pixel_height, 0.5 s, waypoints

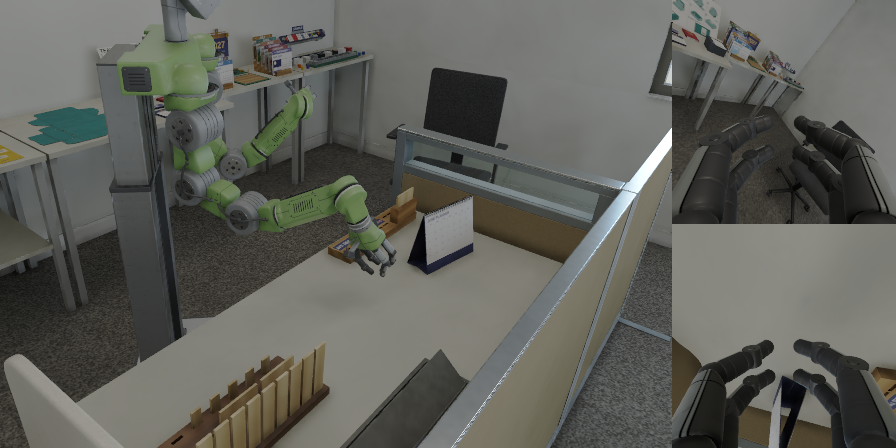R 149 815 1246, 39 91 14, -77 24 59, 20, tips 18 -18 146, 18 18 146, -18 18 146, -18 -18 146. L -110 606 2100, -3 15 99, 81 -58 11, 20, tips 19 18 147, 18 -18 147, -18 -18 147, -18 18 147. Base. Camera 939, 2 48 88, 100 -4 0

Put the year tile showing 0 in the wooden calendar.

R350302115502500500500t500500500i500500500m500500500r500500500 L300096333500500500499i500500500m500499500r500501500 B500500500
